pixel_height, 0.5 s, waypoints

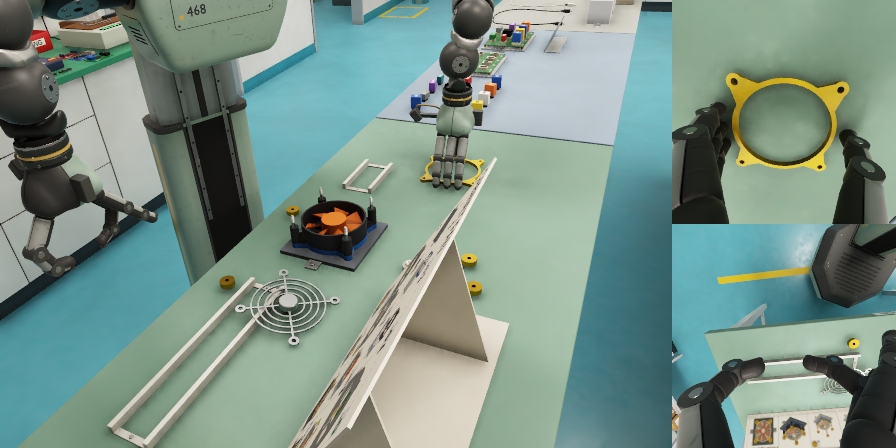R -369 410 592, 0 100 1, 48 0 88, 39, tips 0 -29 129, 23 102 129, 0 27 131, -23 101 131. L 216 558 1064, -1 100 -1, 35 1 94, 126, tips 0 75 144, 23 -72 147, 0 -72 147, -23 -72 146. Base. Camera 573, -4 54 84, 100 8 0

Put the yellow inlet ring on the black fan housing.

R087255163t500500500i500500500m500500500r500502498 L452166014499500500478t500486503i500509501m500509501r500509501 B500500500
